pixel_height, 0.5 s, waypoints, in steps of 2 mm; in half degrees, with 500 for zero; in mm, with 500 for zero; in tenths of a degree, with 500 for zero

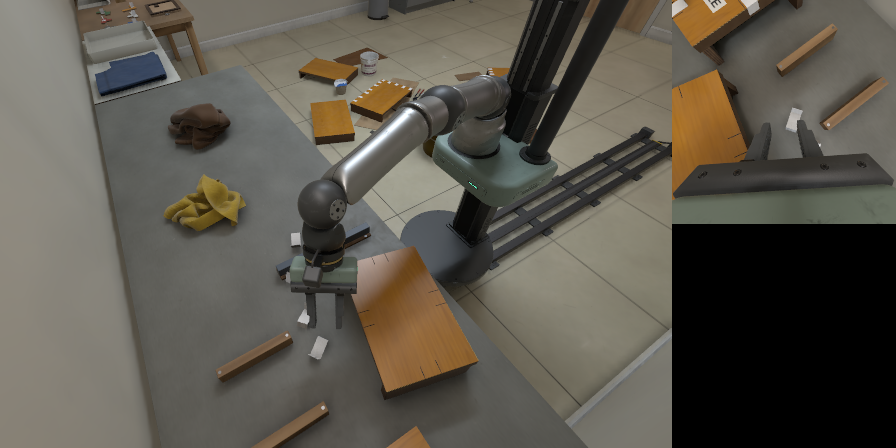R -41 578 261, -2 89 -46, -100 0 5, 36. Base. Camera 1496, -3 76 65, 100 4 0

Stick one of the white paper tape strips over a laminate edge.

R316341433488545504500 B500500500
